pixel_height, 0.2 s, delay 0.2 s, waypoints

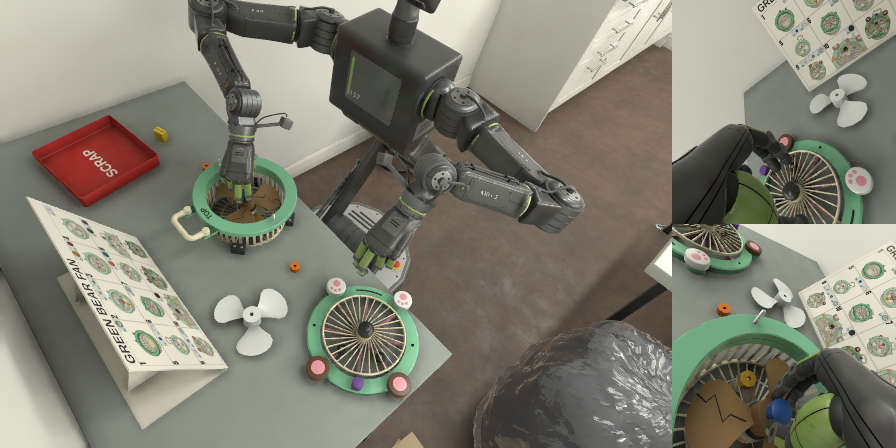R -127 864 740, -1 100 2, -5 2 -100, 18, tips 17 30 124, 24 63 125, 5 64 125, -10 41 58, -22 41 53. L 169 764 502, 0 100 0, 69 0 73, 54, tips 15 -12 124, 24 -81 125, 6 -81 125, -10 -40 66, -21 -39 60. Base. Camera 962, 9 79 60, 99 -12 0

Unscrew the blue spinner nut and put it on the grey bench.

R245191098500464499486t500522492i498489496m500489496r500500499l500500499 L372257198500500500500t500500500i500499500m500500500r500500500l500500500 B500500500
